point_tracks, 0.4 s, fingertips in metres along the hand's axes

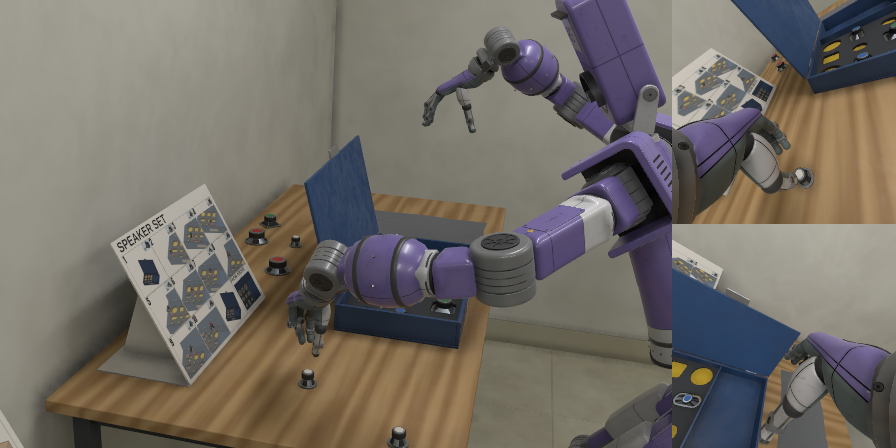R 272 -239 1898, -4 95 32, -86 -20 46, 96, tips 15 -12 123, 21 106 124, 4 106 125, -13 107 122. L -46 221 1469, -4 95 32, 38 31 -87, 36, tips 14 -21 124, 24 -73 125, 7 -73 125, -10 -40 66. Base. Camera 771, 4 -95 -32
0: (452.7, 73.5, 1.859)
1: (470.8, 127.1, 1.871)
2: (426.0, 120.3, 1.925)
3 thumb: (0.015, -0.012, 0.123)
4 index: (0.021, 0.106, 0.124)
5 middle: (0.004, 0.106, 0.125)
6 ring: (-0.013, 0.107, 0.122)
10: (312.3, 282.5, 1.430)
11: (315.7, 348.7, 1.445)
12: (304.9, 335.2, 1.493)
13 thumb: (0.014, -0.021, 0.124)
14 index: (0.024, -0.073, 0.125)
15 middle: (0.007, -0.073, 0.125)
16 ring: (-0.010, -0.040, 0.066)
base: (0.000, 0.000, 0.000)

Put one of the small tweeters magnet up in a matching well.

0: (452.7, 73.5, 1.860)
1: (470.9, 127.1, 1.871)
2: (426.0, 120.3, 1.925)
10: (309.4, 288.3, 1.428)
11: (313.2, 354.4, 1.443)
12: (301.7, 340.8, 1.491)
13 thumb: (0.015, -0.021, 0.124)
